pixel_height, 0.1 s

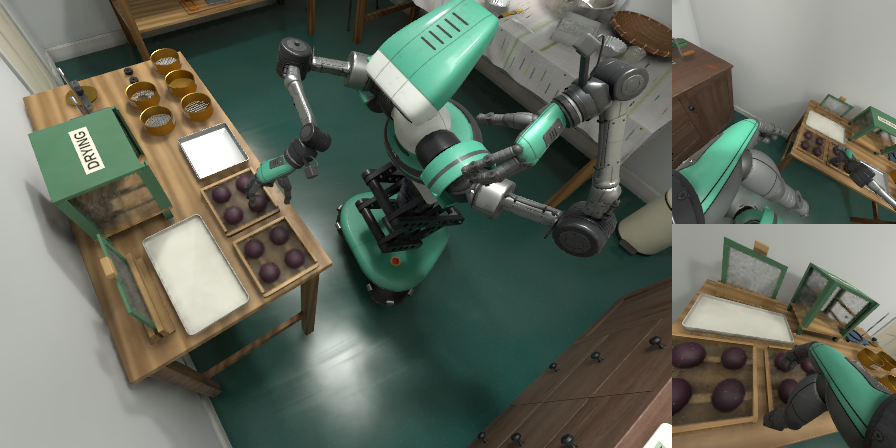R -118 801 537, -9 97 -23, -99 -12 -12, 76, tips 15 1 125, 23 91 125, 6 93 125, -10 40 66, -21 39 60. L 296 459 451, -67 63 39, 30 -24 92, 96, tips 15 12 123, 21 -106 124, 4 -106 125, -13 -107 122, -28 -104 102. Base. Camera 891, 7 86 50, 100 -8 0

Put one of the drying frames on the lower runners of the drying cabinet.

R268196087503494502481t500511500i500488500m500488500r500500499l500500500 L475143432 B500500500
